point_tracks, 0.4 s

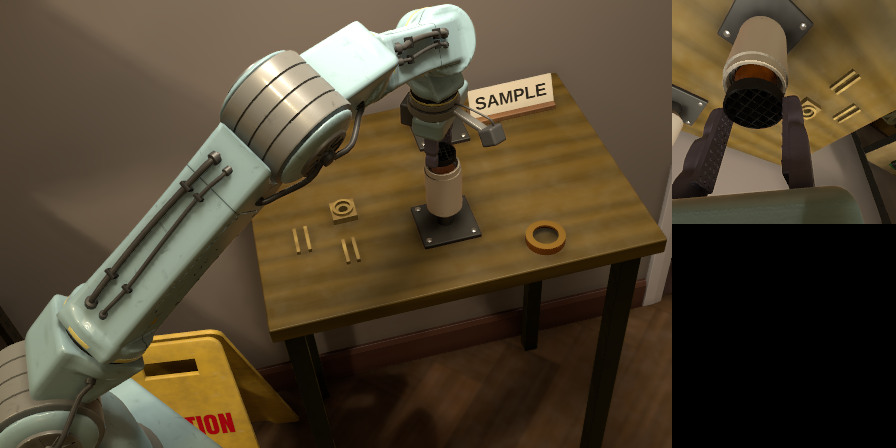R 138 -95 1136, 8 67 73, -45 68 -58, 41. Camera 922, -13 -69 -71
0: (433.1, 87.9, 1.048)
1: (440.4, 142.0, 1.154)
2: (424.1, 169.6, 1.119)

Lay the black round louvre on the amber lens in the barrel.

0: (433.0, 88.7, 1.052)
1: (440.3, 143.8, 1.156)
2: (425.8, 169.5, 1.123)
